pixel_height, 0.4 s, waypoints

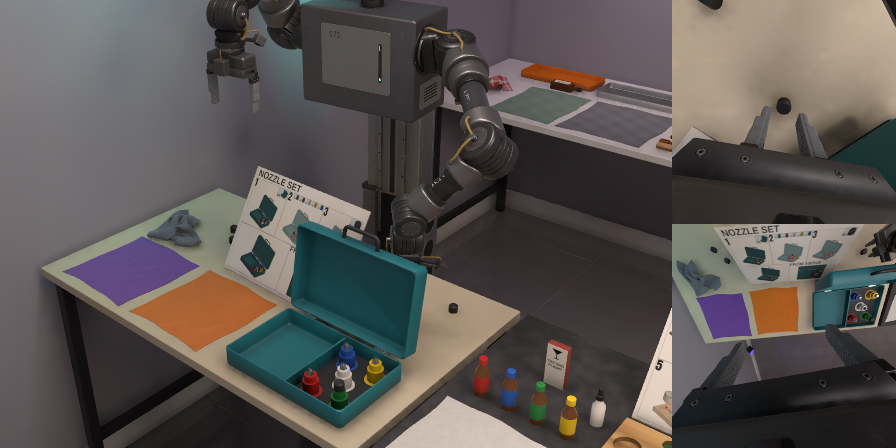R -250 678 1884, 0 100 0, 83 0 -57, 110. L 149 1175 1729, 0 100 0, -20 0 -98, 36. Base. Camera 1230, -1 47 88, 100 2 0

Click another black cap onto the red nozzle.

R233102551500500500500 L403325018500500500500 B500500500
